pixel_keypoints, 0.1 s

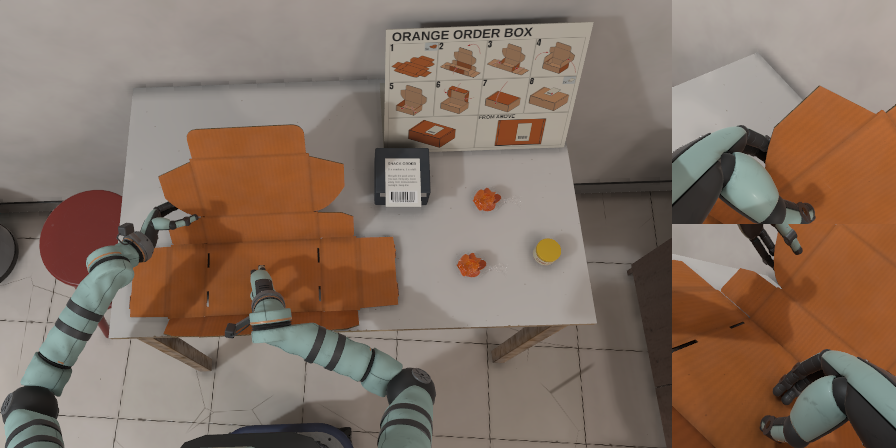R -168 140 1347, -15 25 95, -9 -97 24, 23, tips 13 22 104, 18 58 106, 4 58 105. L -303 -28 1296, 93 -29 24, 36 53 -76, 44, tips 13 -11 104, 18 -67 105, 4 -69 106. Base. Camera 1326, -3 -34 -94

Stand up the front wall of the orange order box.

R425583505423613504422579505t500495502i500500500m499500500 L295528487355516487350489480t500500500i500503500m500501500
